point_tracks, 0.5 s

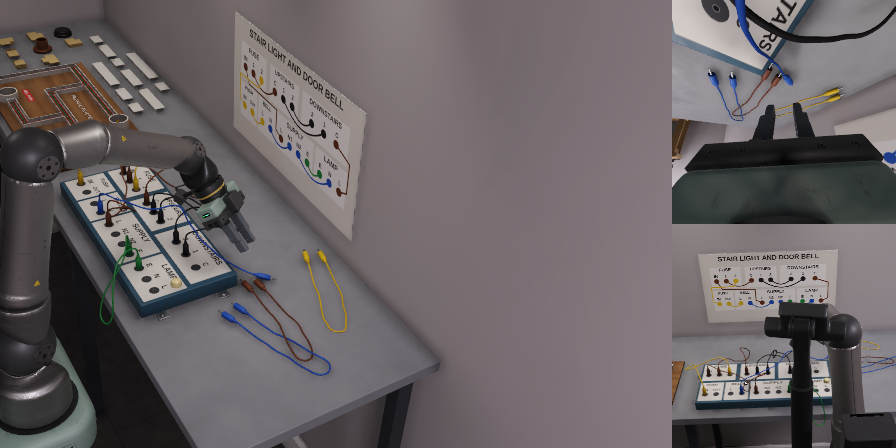R -193 38 1727, 49 80 35, 32 -54 78, 26. Base. Camera 1168, 9 -80 -59
0: (213.7, 195.0, 1.686)
1: (240.0, 246.7, 1.709)
2: (248.7, 234.9, 1.745)
base: (0.000, 0.000, 0.000)

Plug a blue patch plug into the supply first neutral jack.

0: (209.1, 220.5, 1.691)
1: (246.7, 262.5, 1.729)
2: (248.3, 249.2, 1.766)
